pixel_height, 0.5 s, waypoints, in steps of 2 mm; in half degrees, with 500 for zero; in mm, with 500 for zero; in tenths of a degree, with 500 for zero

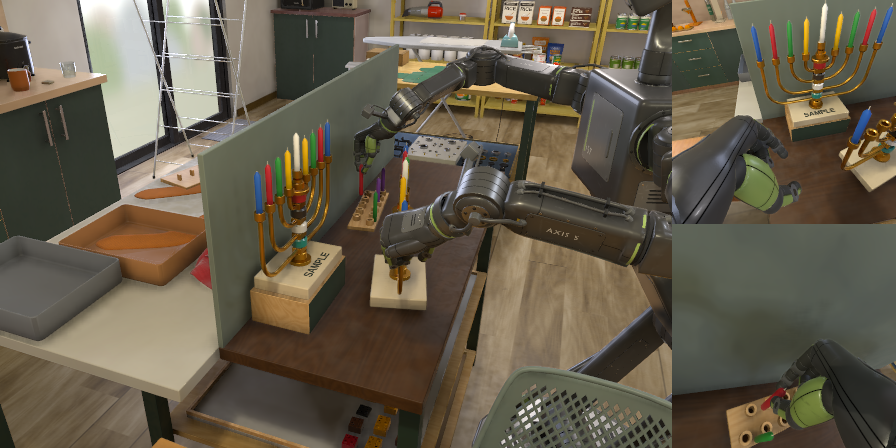R 70 557 1455, -17 98 -11, -56 0 83, 1, tips 15 34 124, 16 56 125, 7 44 64, -10 41 57, -22 41 52. L 120 471 832, 12 86 49, 97 0 -23, 20, tips 15 -23 124, 15 -71 126, 7 -43 74, -10 -40 66, -22 -39 60. Base. Camera 1542, 0 45 89, 100 0 0

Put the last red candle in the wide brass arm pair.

R359164517500476500501t501509496i502490497m500501498r500501499l500500500 L406253535500499500499t500500500i500500499m500500500r500501499l500499499 B500500500
